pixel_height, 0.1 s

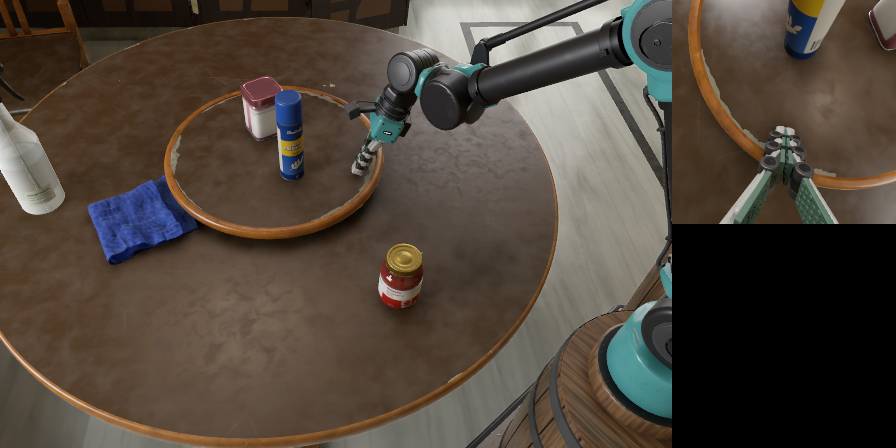R 63 854 900, -35 94 0, 0 0 100, 0. Camera 913, 1 76 65, 100 -2 0

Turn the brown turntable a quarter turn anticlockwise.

R362157053500482500501
